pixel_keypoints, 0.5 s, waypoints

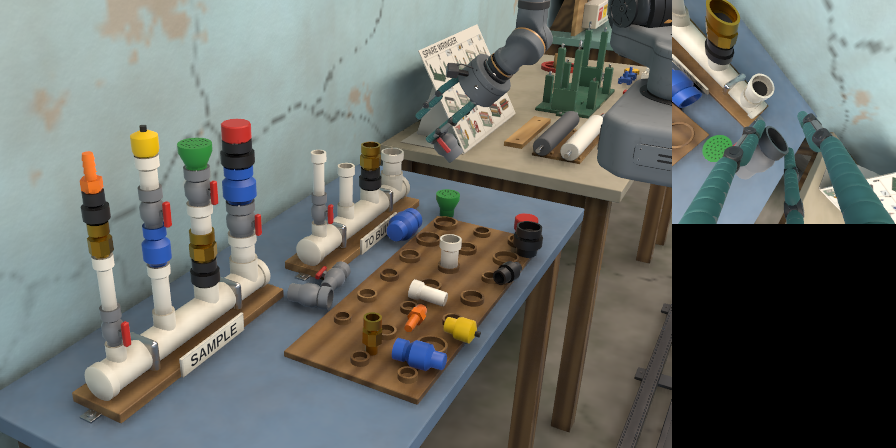R 219 -223 1748, -58 50 64, -65 -76 0, 59. Base. Camera 1504, 0 -90 -43

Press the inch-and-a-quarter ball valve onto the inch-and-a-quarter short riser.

R623305488580353483568308476 B500500500
